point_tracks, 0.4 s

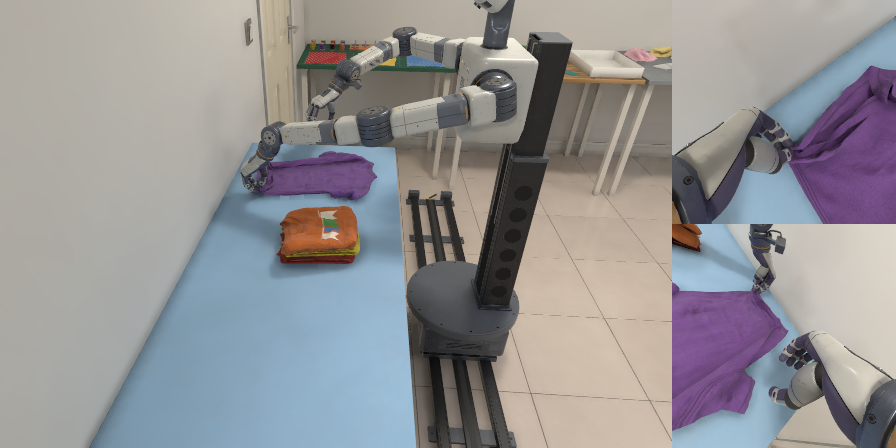R -55 -371 1823, -9 88 47, -86 17 -48, 43, tips 15 18 125, 21 76 125, 4 76 125, -12 76 121, -28 79 109. L -258 -125 1623, 14 78 61, 98 -5 -17, 0, tips 15 -43 122, 22 -56 125, 4 -55 124, -12 -51 122, -28 -53 110. Base. Camera 816, 1 -84 -55
0: (323.0, 92.8, 1.766)
1: (327.8, 124.1, 1.839)
2: (313.2, 125.4, 1.808)
3: (0.015, 0.018, 0.125)
4: (0.021, 0.076, 0.125)
5: (0.004, 0.076, 0.125)
6: (-0.012, 0.076, 0.121)
7: (-0.028, 0.079, 0.109)
10: (249.3, 154.8, 1.550)
11: (261.1, 185.5, 1.621)
12: (255.4, 185.9, 1.625)
13: (0.015, -0.043, 0.122)
14: (0.022, -0.056, 0.125)
15: (0.004, -0.055, 0.124)
16: (-0.012, -0.051, 0.122)
17: (-0.028, -0.053, 0.110)
base: (0.000, 0.000, 0.000)

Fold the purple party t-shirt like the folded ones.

0: (337.6, 90.9, 1.783)
1: (341.5, 121.3, 1.859)
2: (328.5, 123.5, 1.825)
3: (0.016, 0.018, 0.125)
6: (-0.012, 0.077, 0.121)
13: (0.017, -0.051, 0.119)
14: (0.021, -0.048, 0.122)
15: (0.004, -0.053, 0.123)
